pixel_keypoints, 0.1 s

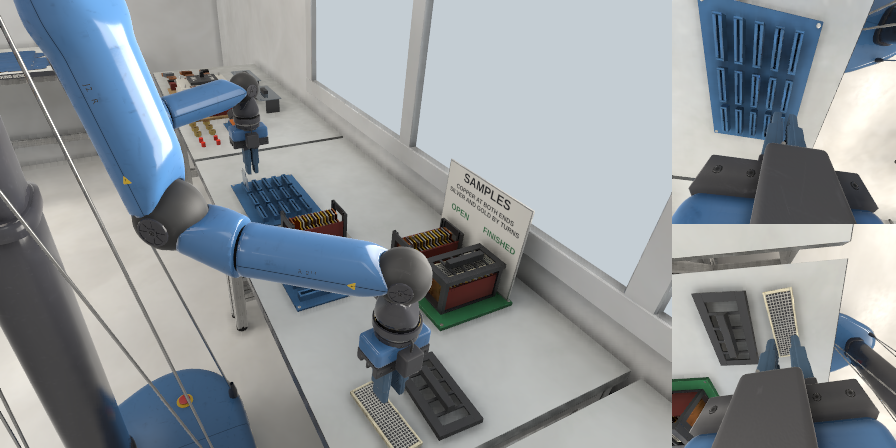R 82 254 709, -2 84 54, -86 27 -44, 20. L -235 -156 1271, -1 84 54, -91 22 -36, 9. Base. Camera 1478, 2 -84 -54

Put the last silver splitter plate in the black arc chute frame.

R558660500 L405346529403408528415404530 B500500500
